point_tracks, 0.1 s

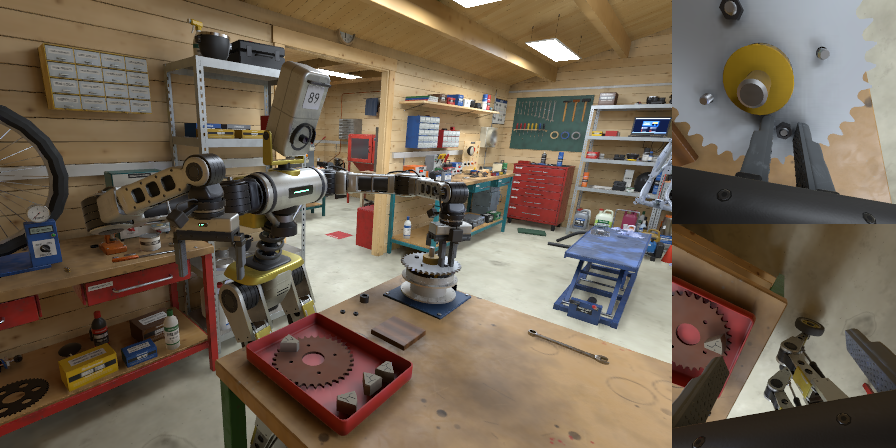R -257 98 724, -3 97 26, -100 -4 6, 110. L 327 114 1041, -3 97 25, 98 -2 19, 19. Base. Camera 500, 3 -97 -26
0: (206.7, 214.1, 0.693)
1: (241.6, 272.1, 0.720)
2: (180.2, 269.1, 0.727)
10: (449.7, 222.4, 1.010)
11: (451.1, 261.2, 1.045)
12: (439.0, 261.8, 1.037)
base: (0.000, 0.000, 0.000)

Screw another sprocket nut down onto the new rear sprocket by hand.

10: (449.6, 222.5, 1.011)
11: (448.7, 260.1, 1.053)
12: (441.3, 262.9, 1.028)
